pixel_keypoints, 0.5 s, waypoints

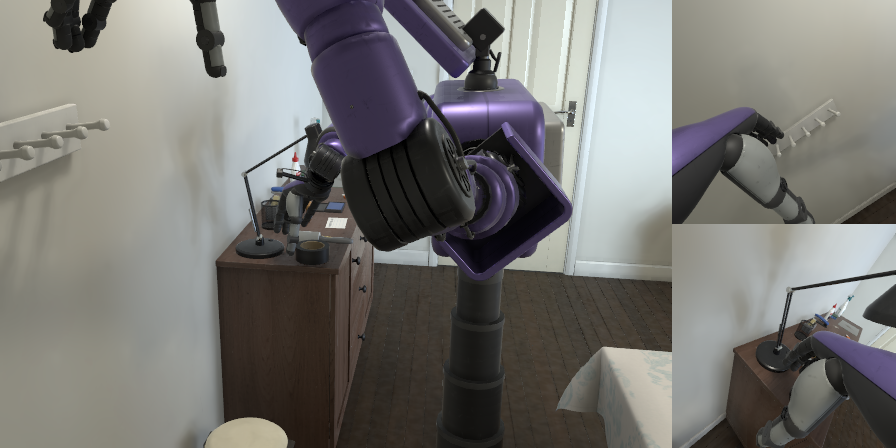R -160 41 2174, -25 92 29, -25 -36 90, 150, tips 26 -6 218, 37 170 219, 7 171 219, -22 171 213, -49 171 185. L -265 -250 962, -16 90 41, 96 23 -13, 168, tips 26 19 216, 37 -182 218, 7 -183 219, -22 -184 213, -49 -181 180. Camera 841, 1 -95 -32

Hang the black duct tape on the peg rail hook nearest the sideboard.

R480466542469529539472501544t500500500i500501500m500500500r500500500l500500500 L317119497375255496251215495
